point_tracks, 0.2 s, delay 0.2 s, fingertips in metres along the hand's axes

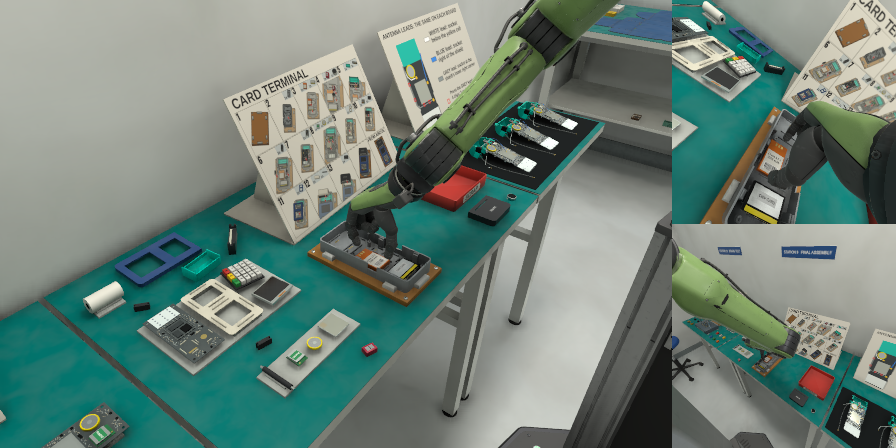R 64 39 946, 4 84 53, -79 -30 54, 35, tips 15 12 125, 14 80 125, 6 43 74, -10 40 66. Base. Camera 1443, 0 -82 -57
0: (369.9, 185.6, 0.882)
1: (383.4, 249.6, 0.932)
2: (358.1, 239.7, 0.961)
3 thumb: (0.015, 0.012, 0.125)
4 index: (0.014, 0.080, 0.125)
5 middle: (0.006, 0.043, 0.074)
6 ring: (-0.010, 0.040, 0.066)
base: (0.000, 0.000, 0.000)

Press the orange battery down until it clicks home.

0: (369.9, 187.1, 0.883)
1: (378.8, 249.4, 0.937)
2: (362.3, 242.8, 0.957)
3 thumb: (0.015, 0.023, 0.124)
4 index: (0.015, 0.069, 0.125)
6 ring: (-0.010, 0.041, 0.065)
